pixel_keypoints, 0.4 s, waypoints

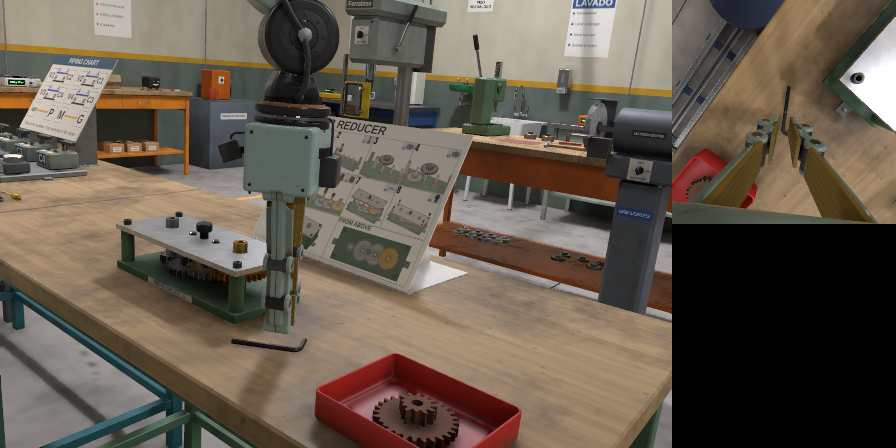R -71 112 780, -8 97 24, 17 -23 96, 17. Base. Camera 356, 7 -97 -24

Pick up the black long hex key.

R448531512439672512447654511 B500500500
